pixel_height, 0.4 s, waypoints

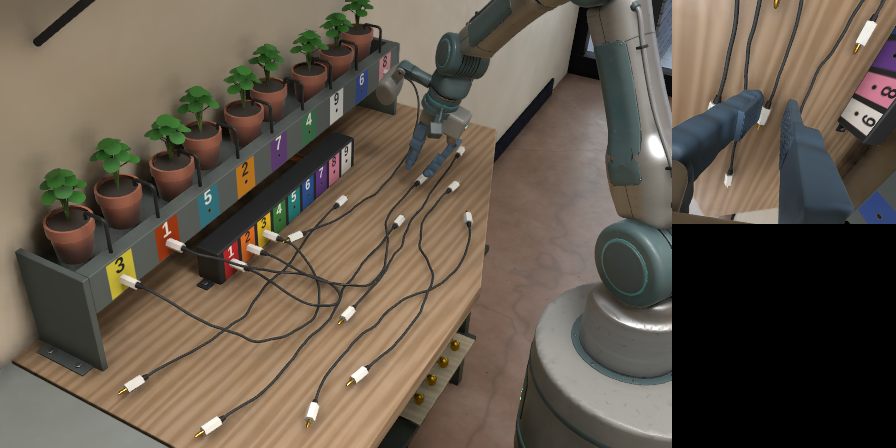R 157 822 1349, -27 95 12, -85 -30 43, 24. Base. Camera 886, 0 58 81, 100 -1 0

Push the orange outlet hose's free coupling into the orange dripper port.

R420163047501520498500 B500500500
